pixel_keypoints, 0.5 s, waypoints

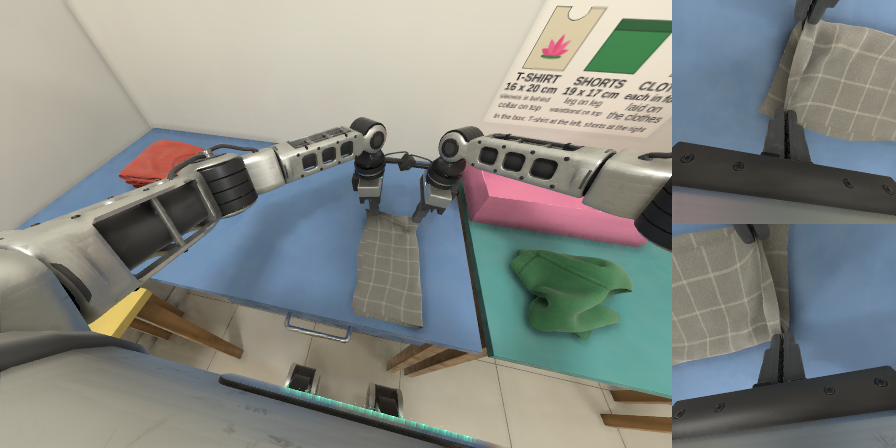R 214 -19 588, -12 64 76, 21 -73 65, 3. L 104 -37 601, 20 68 71, -21 73 -65, 2. Base. Head 12 52. Camera 1276, 0 -62 -79

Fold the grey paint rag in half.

R612428377587493398587478408 L533414386536477413537471405 B500500500
